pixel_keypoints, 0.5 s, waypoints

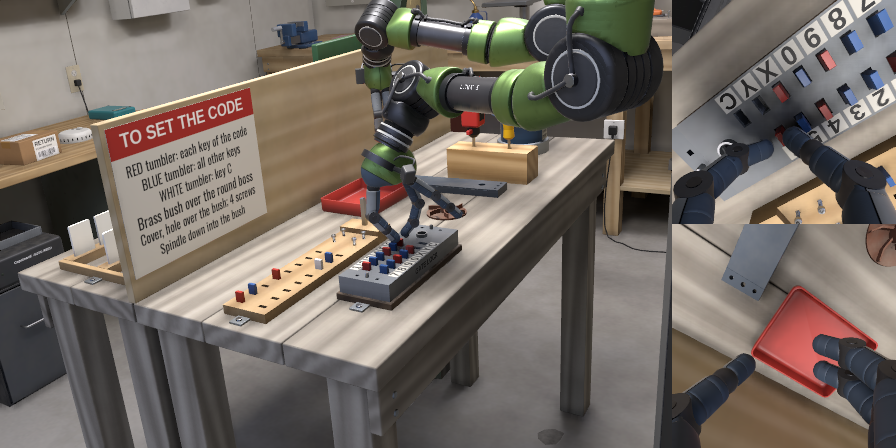R 98 -205 1524, 10 93 34, 7 34 -94, 45, tips 0 -31 145, 12 30 146, -12 30 146. L 104 15 1175, 17 94 29, -95 23 -20, 50, tips 0 8 146, 12 -103 128, -12 -15 145. Base. Camera 490, -10 -93 -34

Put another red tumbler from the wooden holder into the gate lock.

R540273500542351502546362498t500500500i500500500m500500500 L547398497535511497577495498t500504499i500500500m500500501
